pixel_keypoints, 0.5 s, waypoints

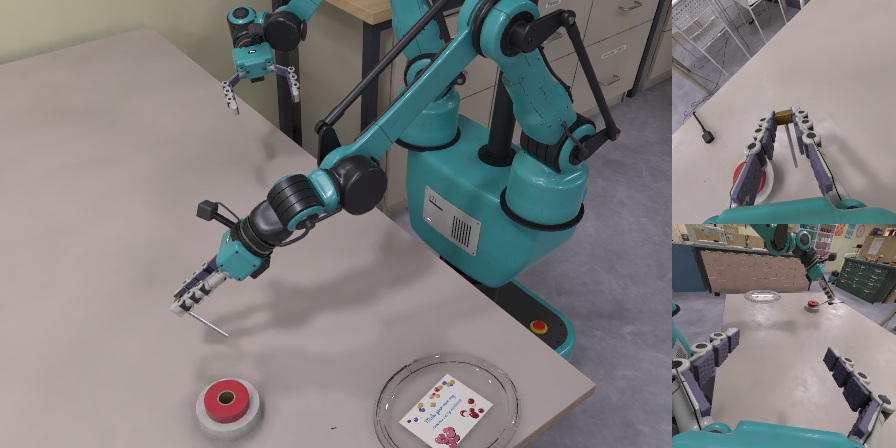R -145 -248 1417, 26 81 -53, -97 23 -11, 116. L -242 119 1087, -72 59 37, -1 -54 84, 23. Camera 1669, 0 -77 -64

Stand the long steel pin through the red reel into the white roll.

R419263500461311500398332500 L454614474376644407378658424
